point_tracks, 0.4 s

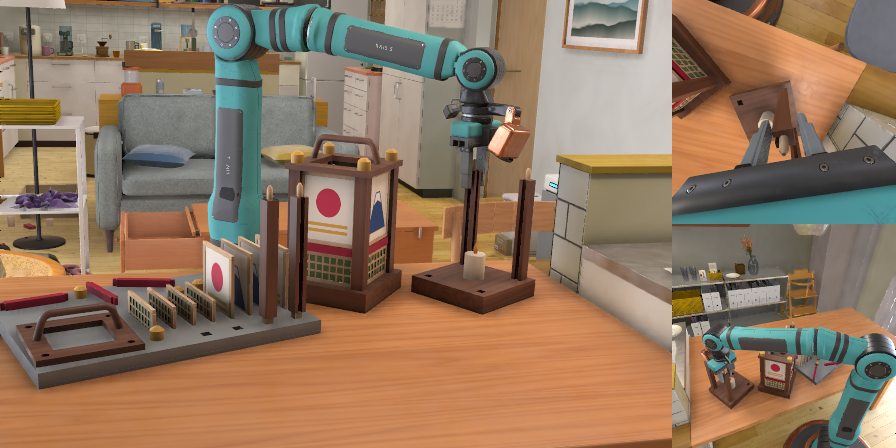R 278 -87 1708, -3 97 23, 71 -14 69, 36. Camera 519, 3 -97 -24
0: (476.0, 120.6, 1.681)
1: (463.8, 181.4, 1.689)
2: (480.4, 178.5, 1.727)

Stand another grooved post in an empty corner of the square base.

0: (476.6, 114.1, 1.678)
1: (464.2, 175.1, 1.686)
2: (480.9, 172.3, 1.725)
